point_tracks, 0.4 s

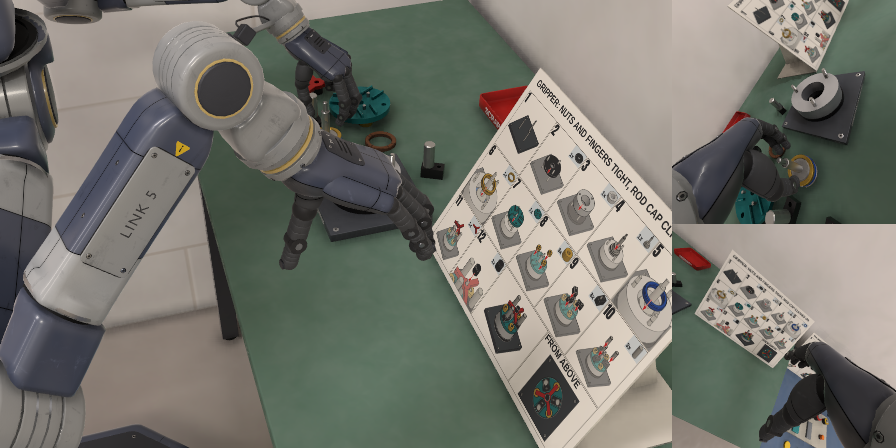R 15 19 820, 2 77 64, 96 -19 20, 96, tips 15 -12 123, 21 106 124, 4 106 125, -13 107 122, -28 104 102. L -16 -183 1469, 5 78 63, -91 -22 34, 41, tips 15 -19 125, 24 -75 126, 6 -74 126, -10 -40 66, -22 -39 59. Base. Camera 865, -2 -77 -64
0: (349.9, 135.0, 0.743)
1: (289.7, 256.6, 0.808)
2: (410.6, 231.8, 0.832)
3: (0.015, -0.012, 0.123)
4: (0.021, 0.106, 0.124)
5: (0.004, 0.106, 0.125)
6: (-0.013, 0.107, 0.122)
7: (-0.028, 0.104, 0.102)
10: (320.9, 45.9, 1.394)
11: (308.6, 108.5, 1.480)
12: (342.2, 114.9, 1.459)
13: (0.015, -0.019, 0.125)
14: (0.024, -0.075, 0.126)
15: (0.006, -0.074, 0.126)
16: (-0.010, -0.040, 0.066)
17: (-0.022, -0.039, 0.059)
base: (0.000, 0.000, 0.000)

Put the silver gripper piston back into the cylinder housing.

0: (349.8, 135.0, 0.743)
1: (289.5, 256.5, 0.808)
2: (410.5, 231.7, 0.832)
10: (315.2, 27.3, 1.377)
11: (310.7, 93.8, 1.459)
12: (337.1, 97.2, 1.441)
13: (0.015, -0.026, 0.124)
14: (0.024, -0.067, 0.126)
15: (0.006, -0.068, 0.126)
17: (-0.021, -0.039, 0.060)
